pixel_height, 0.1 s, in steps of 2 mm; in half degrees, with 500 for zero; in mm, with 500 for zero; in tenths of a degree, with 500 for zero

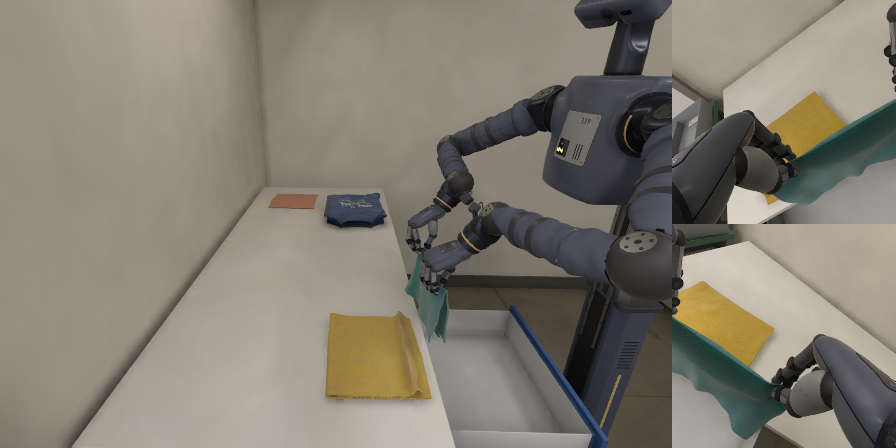R 248 480 977, 0 99 -12, -100 0 -5, 0, tips 16 37 124, 22 52 126, 6 52 124, -12 47 122, -27 49 109. L 242 481 794, 0 99 13, 100 1 -8, 1, tips 16 -34 125, 22 -51 126, 3 -51 125, -13 -47 122, -28 -49 109. Base. Camera 1487, 0 38 93, 100 0 0

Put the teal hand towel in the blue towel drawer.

R431255502500500500499t506543474i496472485m500490495l499500500 L446290502500500500499t506453473i496527484m502513492r500500500l500500500 B500500500
